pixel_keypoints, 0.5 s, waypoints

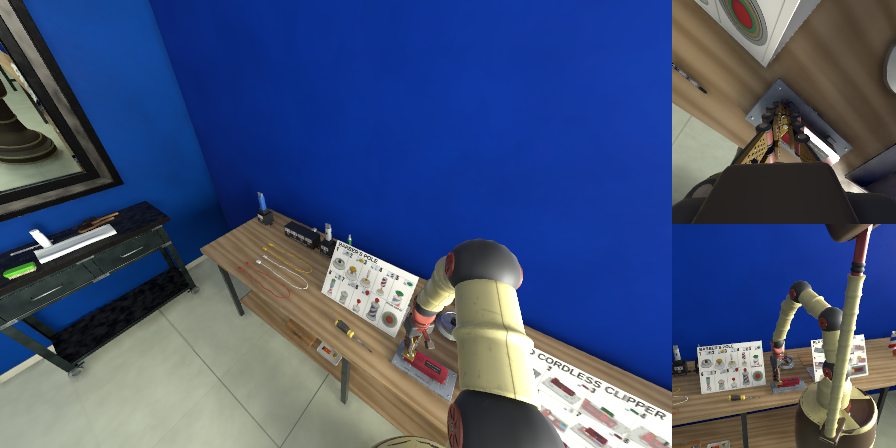R 304 494 926, 0 81 58, 99 -10 14, 7. Base. Camera 1013, 0 -81 -59

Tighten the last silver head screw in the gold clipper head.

R581657498574679506576683490 B500500500
